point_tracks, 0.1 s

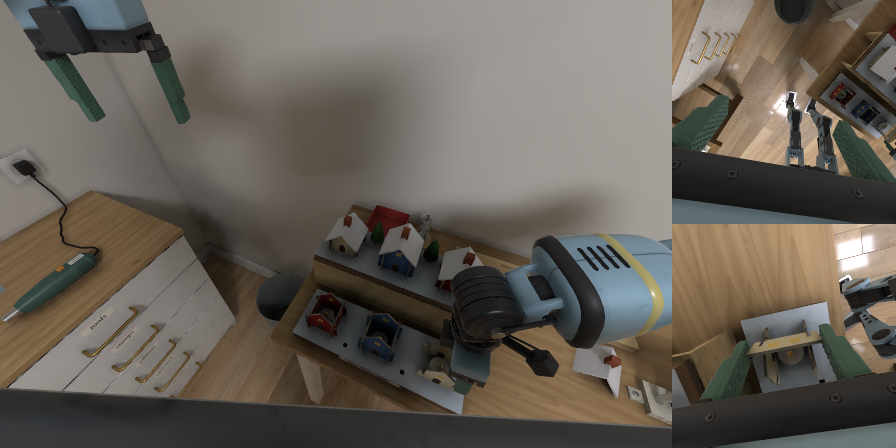R 231 254 482, 18 74 65, -42 66 -63, 71. L -266 -150 356, 0 69 73, 100 3 -3, 110. Base. Camera 1414, 0 -69 -72
0: (473.2, 332.5, 0.404)
1: (465.9, 340.2, 0.511)
2: (459.9, 390.2, 0.454)
10: (70.7, -8.6, 0.269)
11: (183.3, 111.1, 0.353)
12: (88.3, 109.2, 0.358)
base: (0.000, 0.000, 0.000)

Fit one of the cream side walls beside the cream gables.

0: (471.9, 334.2, 0.408)
1: (464.7, 343.6, 0.512)
2: (459.2, 388.5, 0.461)
